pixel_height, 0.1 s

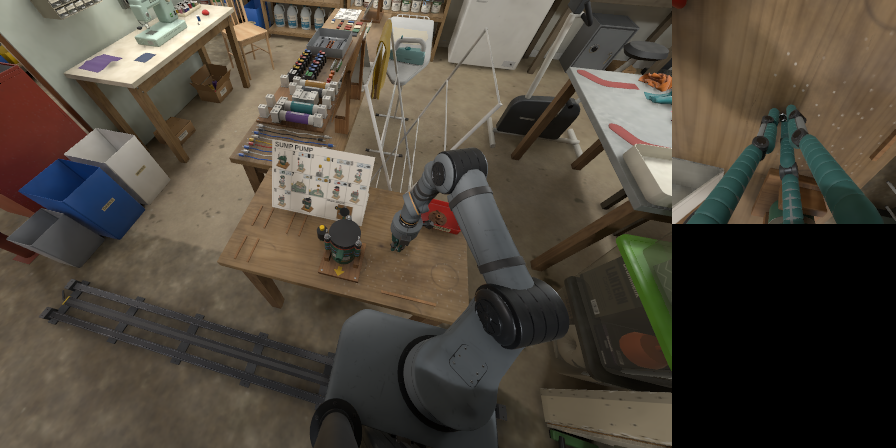R 248 900 465, 0 100 -1, 74 -1 -67, 15. Base. Head 15 57. Camera 914, 0 84 54, 100 0 0

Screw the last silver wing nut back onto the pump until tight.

R396246018500500500486 B500500500
